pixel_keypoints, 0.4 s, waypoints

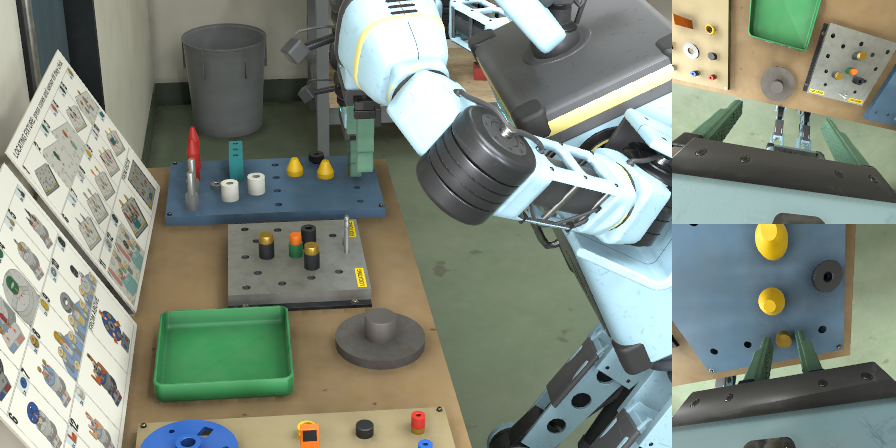R 33 -106 2003, 0 89 47, -9 -46 88, 32. L 30 -104 1436, 0 89 46, -9 -46 88, 110. Base. Camera 855, 0 -89 -46

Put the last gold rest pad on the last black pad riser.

R518322502519424502516406501 L523244500 B500500500
